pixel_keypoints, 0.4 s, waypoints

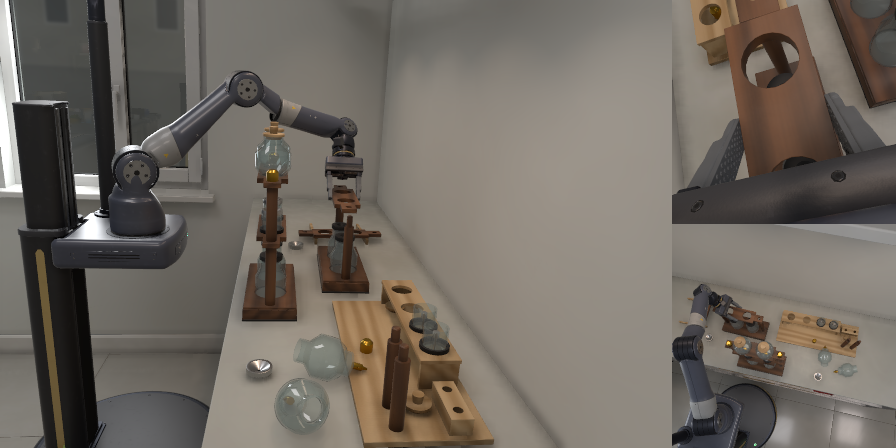R 24 -82 1504, 0 92 -40, -99 -4 -10, 71. Base. Camera 1399, 5 -96 -28

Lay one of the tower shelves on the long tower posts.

R508413501521467501495465501 B500500500
